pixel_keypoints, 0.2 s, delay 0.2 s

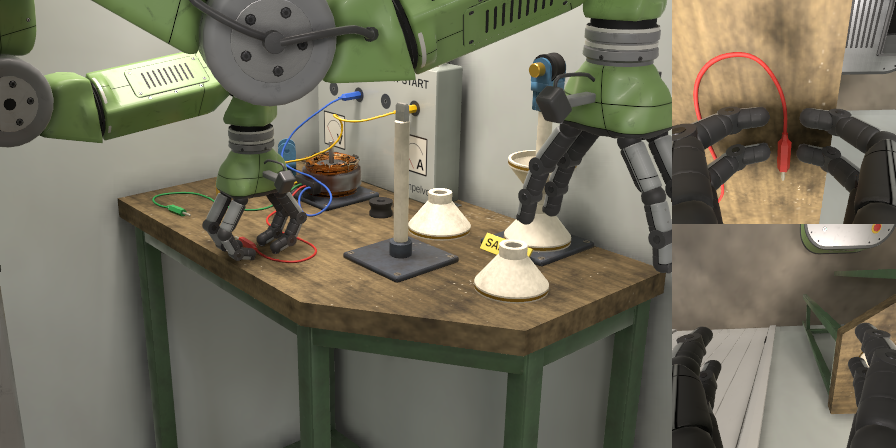R 238 3 790, 1 94 34, -60 -27 75, 126, tips 18 -74 147, 18 74 147, -18 74 147, -18 -74 147. L -109 40 1213, 1 94 35, -82 21 -53, 24, tips 18 20 131, 18 -20 130, -18 -20 131, -18 20 131. Base. Camera 451, -1 -94 -34

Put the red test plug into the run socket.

R777306500836539500701473500 L416422501407552502433542500t500498500i500502500m500503500r500497500
